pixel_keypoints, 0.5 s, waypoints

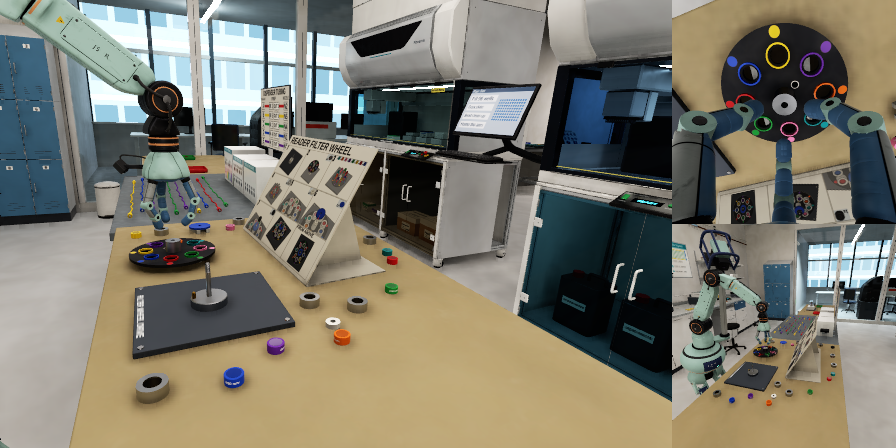R -365 -10 865, -4 96 27, 37 -24 90, 46, tips 0 -31 147, 27 15 147, -27 15 147. Base. Camera 328, 4 -96 -27

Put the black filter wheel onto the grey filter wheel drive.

R333446517325532516349518521t500500500i500500500m500500500
